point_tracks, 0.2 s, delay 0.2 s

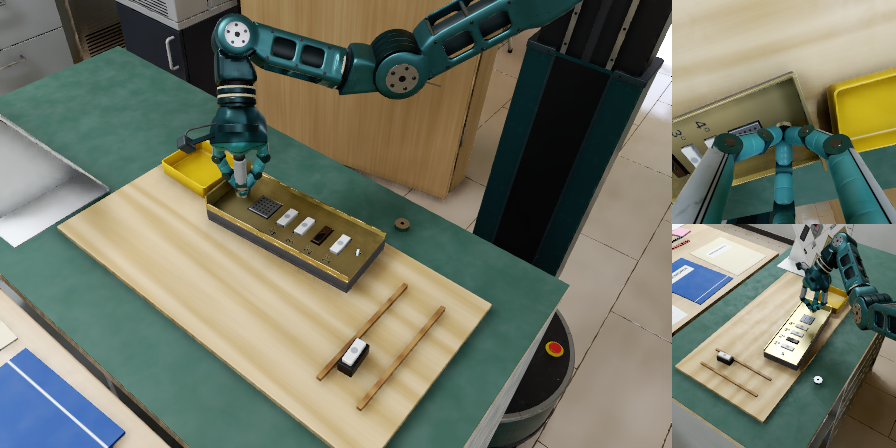R -161 -71 1013, -5 70 71, -11 -71 70, 3, tips 0 -11 153, 9 5 152, -8 4 151. Base. Camera 1591, 4 -71 -70
0: (237.4, 125.1, 0.928)
1: (241.7, 186.6, 1.004)
2: (241.8, 177.7, 1.021)
3: (0.000, -0.011, 0.153)
4: (0.009, 0.005, 0.152)
5: (-0.008, 0.004, 0.151)
base: (0.000, 0.000, 0.000)

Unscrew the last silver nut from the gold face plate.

0: (236.4, 122.1, 0.924)
1: (235.9, 182.8, 1.002)
2: (248.5, 176.3, 1.015)
3: (0.000, -0.012, 0.153)
4: (0.010, 0.006, 0.153)
5: (-0.011, 0.007, 0.153)
